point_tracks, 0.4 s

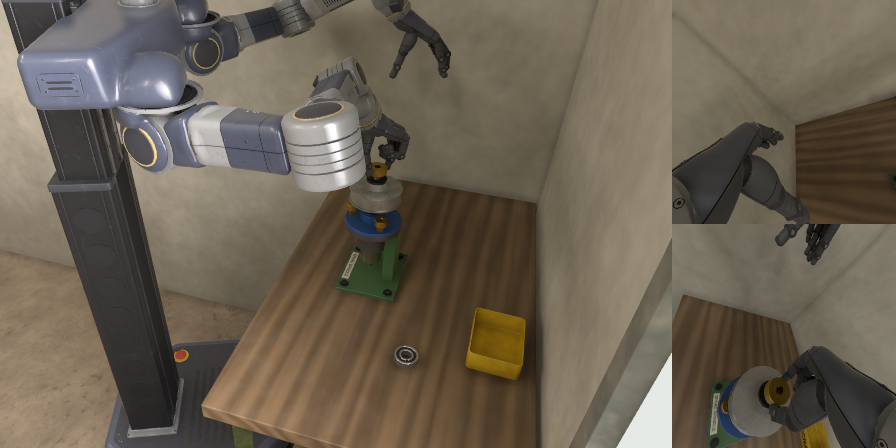R 89 -117 1085, -2 82 57, 79 -33 51, 19, tips 15 22 124, 15 69 125, 7 44 71, -10 40 63, -21 39 57. L 188 -344 1201, -2 81 58, -99 6 -11, 96, tips 15 12 123, 21 -106 124, 4 -106 125, -13 -107 122, -28 -104 102. Base. Camera 821, 2 -81 -58
0: (382.6, 110.9, 1.016)
1: (371.0, 168.5, 1.075)
2: (385.4, 163.2, 1.095)
3: (0.015, 0.022, 0.124)
4: (0.015, 0.069, 0.125)
5: (0.007, 0.044, 0.071)
6: (-0.010, 0.040, 0.063)
7: (-0.021, 0.039, 0.057)
10: (424.0, 16.6, 1.131)
11: (392.8, 72.2, 1.194)
12: (442.6, 71.0, 1.207)
13: (0.015, 0.012, 0.123)
14: (0.021, -0.106, 0.124)
15: (0.004, -0.106, 0.125)
16: (-0.013, -0.107, 0.122)
17: (-0.028, -0.104, 0.102)
base: (0.000, 0.000, 0.000)

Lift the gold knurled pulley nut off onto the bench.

0: (382.6, 110.9, 1.014)
1: (375.6, 168.2, 1.075)
2: (380.7, 163.2, 1.093)
3: (0.016, 0.034, 0.122)
4: (0.017, 0.054, 0.121)
5: (0.007, 0.044, 0.067)
6: (-0.010, 0.040, 0.058)
7: (-0.021, 0.039, 0.054)
10: (423.9, 16.4, 1.130)
11: (392.8, 72.0, 1.194)
12: (442.5, 70.8, 1.207)
